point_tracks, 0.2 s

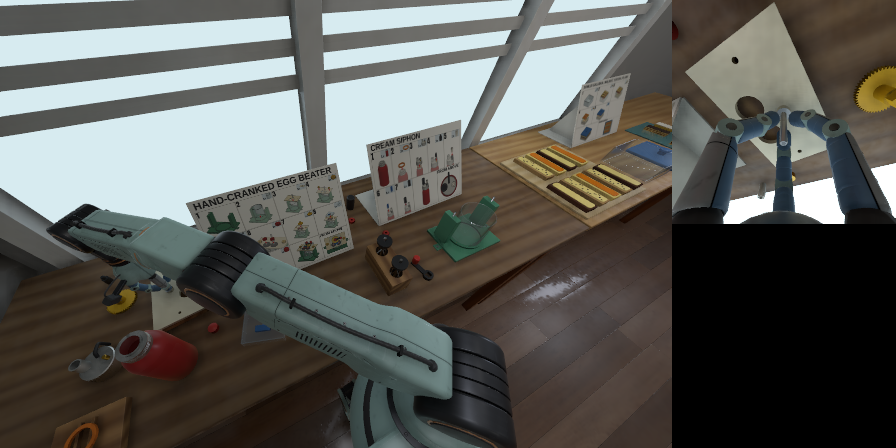R -488 170 631, 0 64 77, -87 -37 31, 14, tips 0 -15 147, 13 8 147, -14 8 147. Base. Head -25 50. Camera 666, 0 -64 -76
0: (132.4, 261.6, 0.539)
1: (165.9, 286.2, 0.626)
2: (158.2, 280.6, 0.637)
3: (0.000, -0.015, 0.147)
4: (0.013, 0.008, 0.147)
5: (-0.014, 0.008, 0.147)
base: (0.000, 0.000, 0.000)
head: (-0.437, 0.871)

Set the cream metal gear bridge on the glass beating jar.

0: (132.4, 261.6, 0.539)
1: (164.9, 285.4, 0.628)
2: (159.2, 281.3, 0.635)
3: (0.000, -0.010, 0.147)
4: (0.008, 0.005, 0.147)
5: (-0.010, 0.006, 0.147)
head: (-0.435, 0.872)
